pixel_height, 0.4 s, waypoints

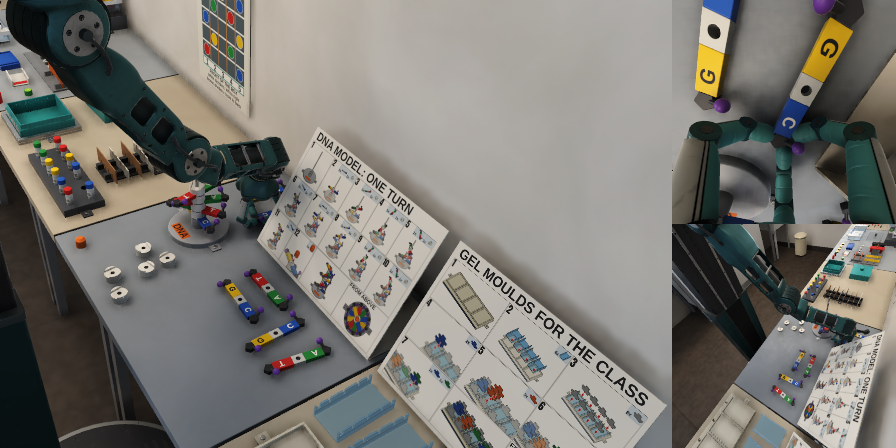R -104 1012 1294, 0 100 0, 45 0 -89, 19, tips 0 -21 136, 17 10 136, -11 6 136. Base. Camera 1016, 5 61 79, 100 -8 0

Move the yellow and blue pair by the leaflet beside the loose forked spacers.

R253201059500498500485t500504498i495495497m503498497 B500500500
